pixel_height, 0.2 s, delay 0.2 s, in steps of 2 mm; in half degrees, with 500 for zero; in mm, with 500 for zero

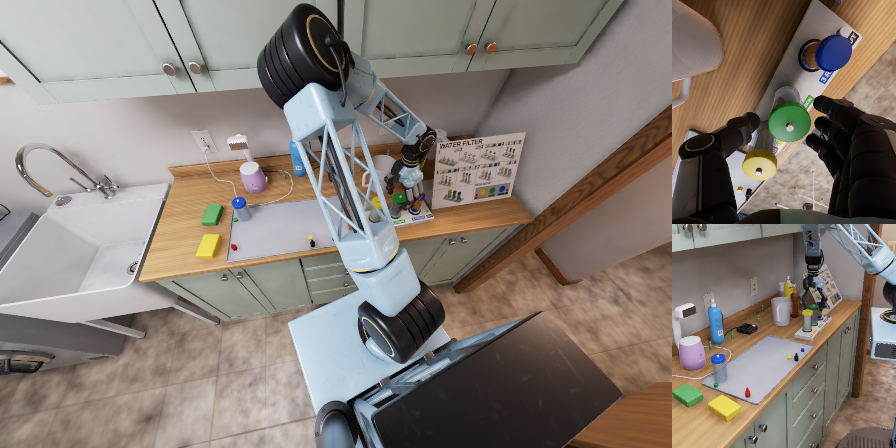R 262 692 636, 1 100 0, 64 -1 -77, 75, tips 0 -45 176, 30 47 178, 0 53 178, -30 45 178. Camera 1732, 0 81 58, 100 0 0

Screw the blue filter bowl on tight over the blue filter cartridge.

R398195520500500500505t500493500i500503500m500499500r500504500
